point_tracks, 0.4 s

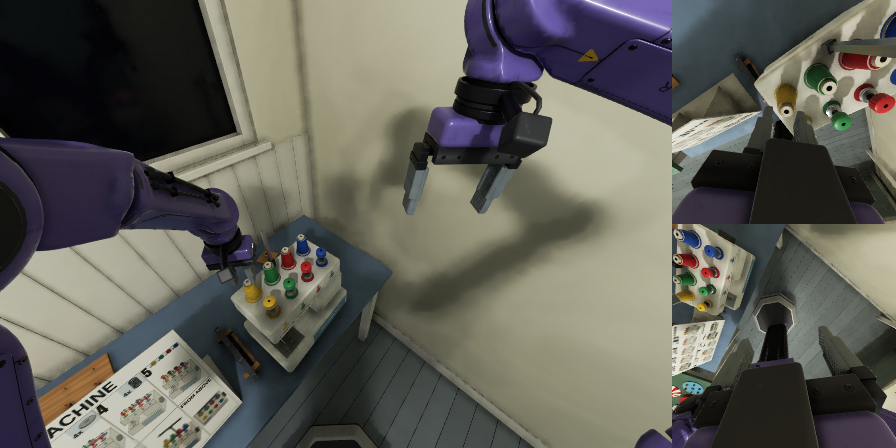R 159 -32 326, 0 73 68, 100 -2 2, 94. L -228 132 553, 0 73 69, 98 -13 13, 32. Base. Camera 1520, 0 -73 -68
0: (481.1, 113.7, 0.244)
1: (405.4, 201.9, 0.325)
2: (482.8, 200.6, 0.328)
10: (226.1, 244.2, 0.470)
11: (253.3, 274.8, 0.556)
12: (231.4, 278.1, 0.549)
base: (0.000, 0.000, 0.000)

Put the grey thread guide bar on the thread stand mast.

0: (481.1, 113.7, 0.244)
1: (405.3, 202.0, 0.325)
2: (482.8, 200.7, 0.327)
10: (198.1, 255.7, 0.434)
11: (231.0, 284.2, 0.525)
12: (207.1, 294.1, 0.505)
